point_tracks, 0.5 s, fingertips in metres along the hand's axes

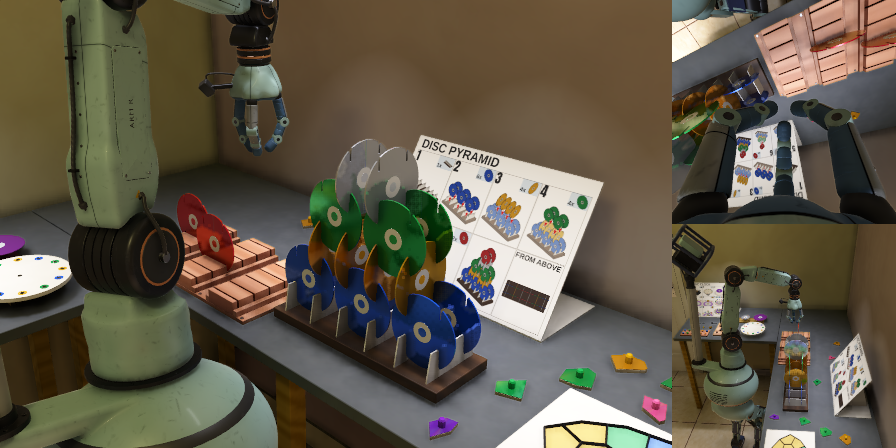R -141 -144 1362, 2 93 37, 11 -37 92, 19, tips 0 -17 147, 15 9 147, -16 9 146. Base. Camera 687, 1 -92 -38
0: (254.4, 79.1, 1.318)
1: (256.0, 147.5, 1.343)
2: (260.3, 141.8, 1.380)
3 thumb: (0.000, -0.017, 0.147)
4 index: (0.015, 0.009, 0.147)
5 middle: (-0.016, 0.009, 0.146)
base: (0.000, 0.000, 0.000)

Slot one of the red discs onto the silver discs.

0: (222.3, 105.0, 1.395)
1: (220.6, 168.9, 1.422)
2: (232.6, 163.7, 1.454)
